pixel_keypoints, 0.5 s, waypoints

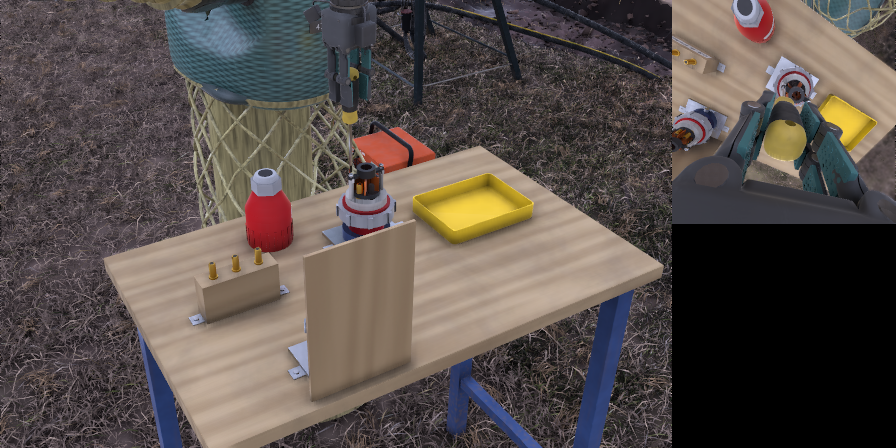R 24 -234 1443, 2 83 55, 74 -38 55, 31. Base. Camera 913, -2 -84 -54

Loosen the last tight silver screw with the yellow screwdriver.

R512197499502295512524297486 B500500500
